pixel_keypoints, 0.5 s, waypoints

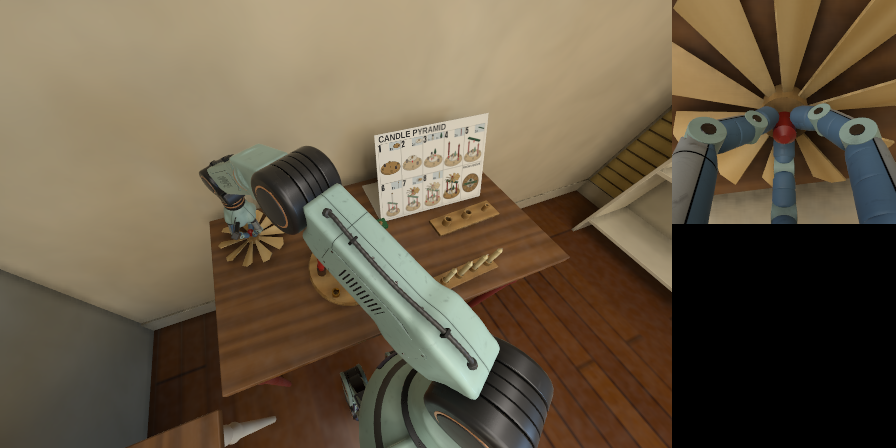R -284 27 816, 1 58 82, -93 -30 23, 13, tips 0 -13 146, 12 7 147, -13 8 146. Base. Camera 725, 0 -58 -82

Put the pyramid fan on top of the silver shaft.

R399466462414504468409501465t500510495i488492493m511493494 B500500500
